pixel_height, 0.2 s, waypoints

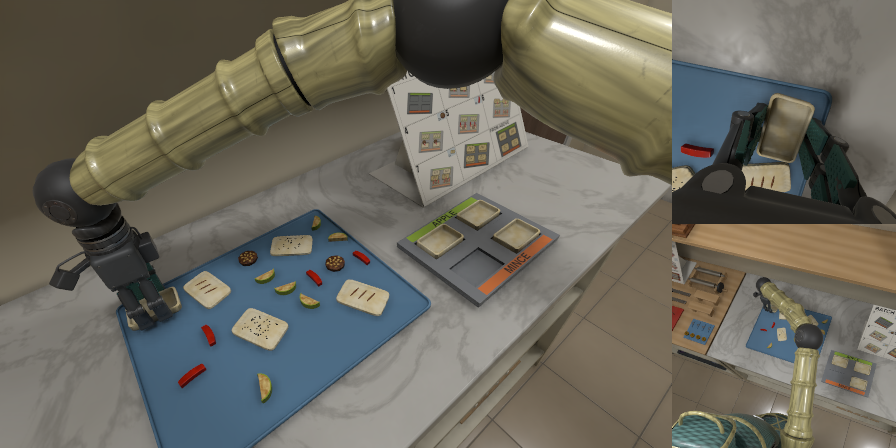R -346 471 365, 0 100 0, -52 0 85, 52. Base. Camera 499, -4 65 76, 100 6 0

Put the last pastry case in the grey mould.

R150301029500499500495 B500500500
